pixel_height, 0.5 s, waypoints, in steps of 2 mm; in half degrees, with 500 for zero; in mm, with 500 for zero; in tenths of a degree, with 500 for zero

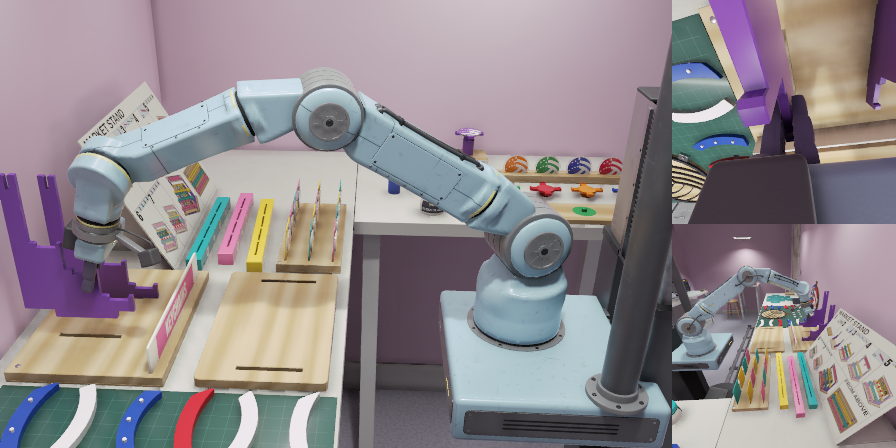R -379 557 943, -26 96 2, 5 0 100, 8. Base. Camera 1498, 0 44 90, 100 0 0

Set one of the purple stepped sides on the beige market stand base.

R089268483500500500492 B500500500
